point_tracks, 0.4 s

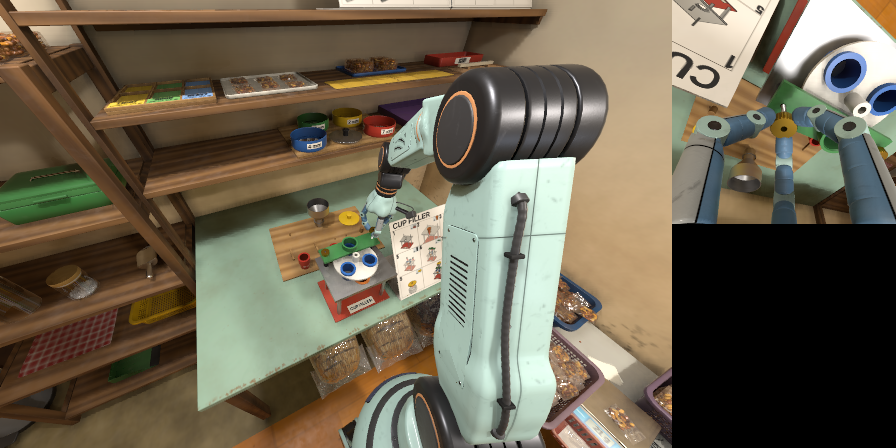R 124 17 730, -10 72 69, -90 24 -37, 20, tips 0 -18 146, 15 9 146, -16 10 146. Base. Head -24 44. Camera 1576, 0 -72 -70
0: (381.9, 199.2, 0.647)
1: (378.1, 226.9, 0.738)
2: (367.8, 229.9, 0.722)
3: (0.000, -0.018, 0.146)
4: (0.015, 0.009, 0.146)
5: (-0.016, 0.010, 0.146)
base: (0.000, 0.000, 0.000)
head: (-0.425, 0.769)

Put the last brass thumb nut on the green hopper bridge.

0: (381.1, 200.2, 0.649)
1: (375.9, 228.3, 0.736)
2: (369.5, 230.3, 0.727)
3: (0.000, -0.010, 0.142)
4: (0.004, 0.003, 0.141)
5: (-0.004, 0.003, 0.140)
head: (-0.423, 0.769)
